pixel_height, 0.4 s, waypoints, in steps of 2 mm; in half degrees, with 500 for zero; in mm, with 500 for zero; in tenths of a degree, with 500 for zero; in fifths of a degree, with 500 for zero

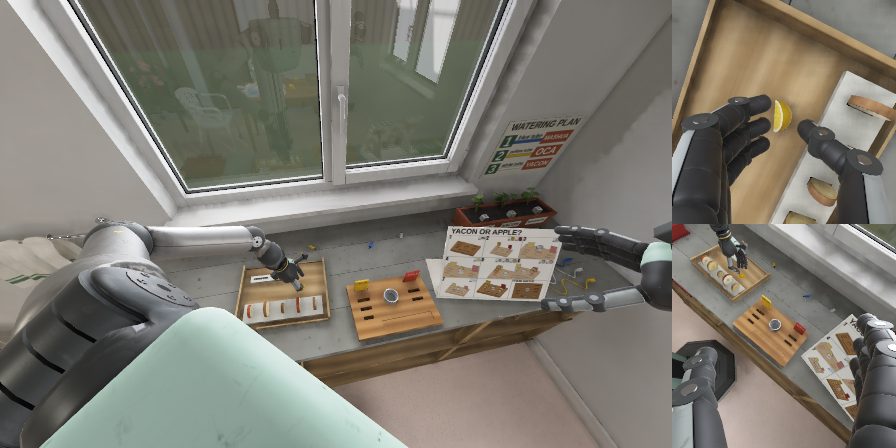R 398 340 215, -51 66 55, 59 -19 78, 126, tips 0 -75 145, 23 74 147, 0 74 147, -23 74 147. L -150 800 452, 26 96 13, 46 -1 -89, 25, tips 0 22 145, 23 -20 146, 0 -20 146, -23 -20 146. Base. Head 31 46. Camera 1635, 0 72 69, 100 0 0

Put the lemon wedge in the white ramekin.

R562268647 L299285400486500528501t500500500i500500500m500499500r500499500 B500500500
